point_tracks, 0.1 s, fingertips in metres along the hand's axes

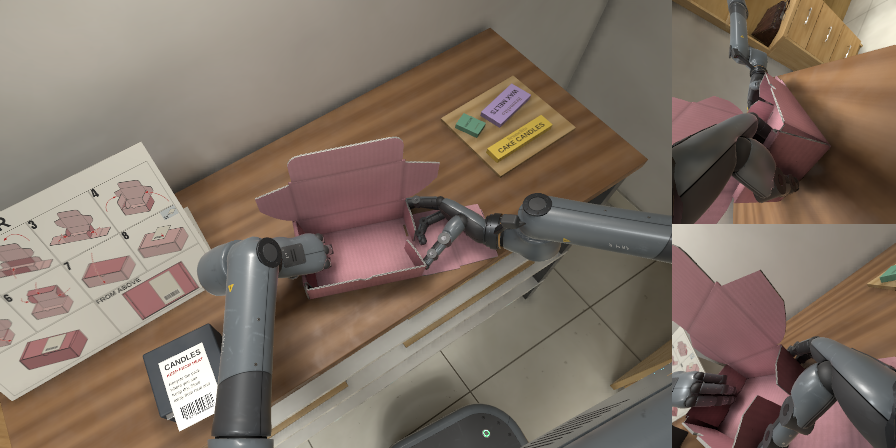R 141 18 915, -89 44 15, -29 -77 57, 96, tips 14 -21 118, 30 115 119, 6 112 125, -12 38 104. L -47 69 914, 5 6 100, -97 25 3, 17, tips 16 -22 124, 24 -56 123, 6 -54 123, -14 -47 63. Base. Camera 858, -7 -47 -88
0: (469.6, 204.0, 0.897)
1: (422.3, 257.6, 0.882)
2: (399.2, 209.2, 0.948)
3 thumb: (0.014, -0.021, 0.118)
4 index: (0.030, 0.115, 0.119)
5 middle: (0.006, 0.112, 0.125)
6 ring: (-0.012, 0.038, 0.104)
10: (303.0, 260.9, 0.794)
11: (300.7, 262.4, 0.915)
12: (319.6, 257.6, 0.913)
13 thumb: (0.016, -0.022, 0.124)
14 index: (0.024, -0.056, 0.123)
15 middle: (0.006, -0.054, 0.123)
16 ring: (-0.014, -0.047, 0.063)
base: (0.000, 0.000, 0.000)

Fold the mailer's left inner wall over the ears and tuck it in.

0: (469.6, 206.1, 0.901)
1: (422.6, 259.3, 0.885)
2: (399.4, 211.3, 0.952)
3 thumb: (0.014, -0.019, 0.119)
4 index: (0.030, 0.113, 0.120)
5 middle: (0.006, 0.101, 0.127)
6 ring: (-0.013, 0.046, 0.111)
10: (303.6, 260.2, 0.794)
11: (305.9, 260.9, 0.914)
12: (317.0, 258.0, 0.914)
13 thumb: (0.017, -0.039, 0.120)
14 index: (0.025, -0.057, 0.123)
15 middle: (0.006, -0.054, 0.124)
16 ring: (-0.014, -0.045, 0.062)
base: (0.000, 0.000, -0.001)
